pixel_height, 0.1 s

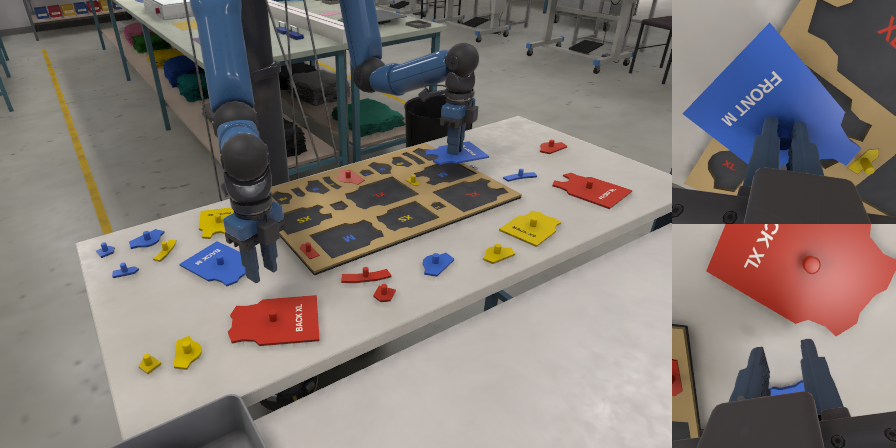R -160 566 755, 0 100 0, -68 0 -73, 30. L 282 557 1231, 0 100 0, -59 0 -81, 13. Base. Camera 630, -2 53 85, 100 4 0

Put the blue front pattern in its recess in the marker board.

R260268064 L447149072500484500487 B500500500
